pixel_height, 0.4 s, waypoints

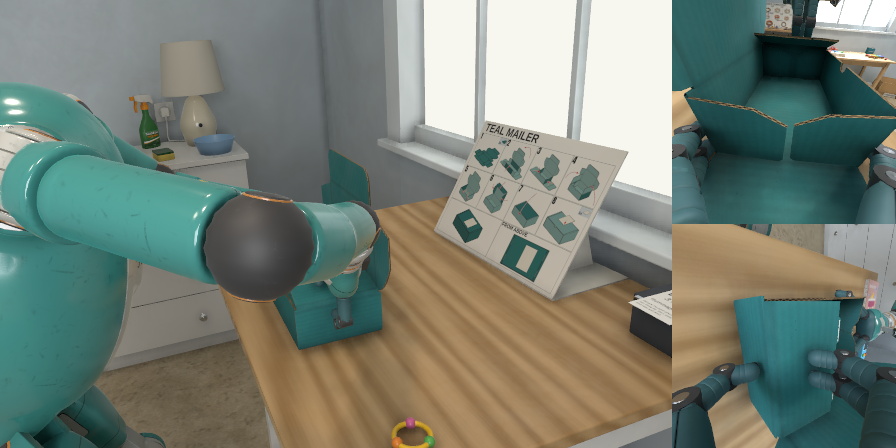R -42 450 854, -20 78 60, -26 -63 73, 46, tips 0 -32 130, 12 31 130, -12 31 130. L -96 502 1054, 35 38 -86, -93 -2 -38, 126, tips 0 89 136, 12 -82 140, -12 -80 142. Base. Camera 524, -2 34 94, 100 7 0

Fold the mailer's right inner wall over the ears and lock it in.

R329303063478500492487t500506500i500495500m500493500 L306277020500500501500t500486507i500501500m500528508 B500500500
